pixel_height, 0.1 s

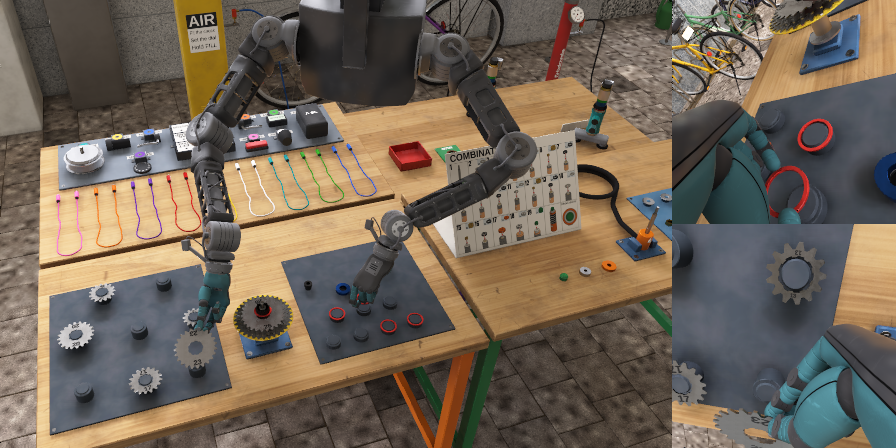R -303 1198 1009, -19 26 -95, 5 96 26, 0, tips 15 39 124, 23 50 126, 6 52 124, -10 42 56. L 95 1260 1159, 0 100 -1, 60 1 80, 23, tips 16 -20 107, 17 -72 108, 6 -44 63, -10 -43 57. Base. Camera 1303, 1 65 76, 100 -2 0

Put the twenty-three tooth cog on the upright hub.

R211315125500498498500t504524489i497488495m499490495r500500500 L364290078500500500485t500494498i501507498m500500500r500500500 B500500500
